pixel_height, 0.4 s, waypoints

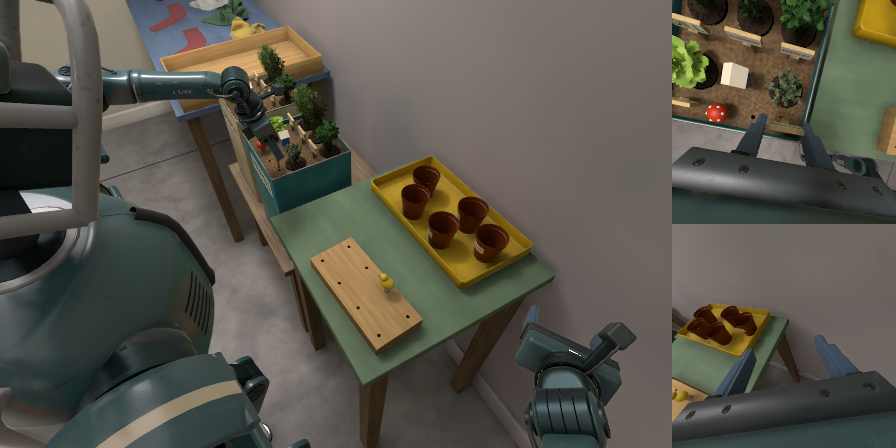R 326 567 266, 46 50 74, 84 2 -54, 82. L -191 620 811, 24 96 13, 46 0 -89, 47. Base. Camera 770, -4 75 66, 100 5 0

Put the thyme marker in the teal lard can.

R563327204500501500500 L274149147500500500492 B500500500
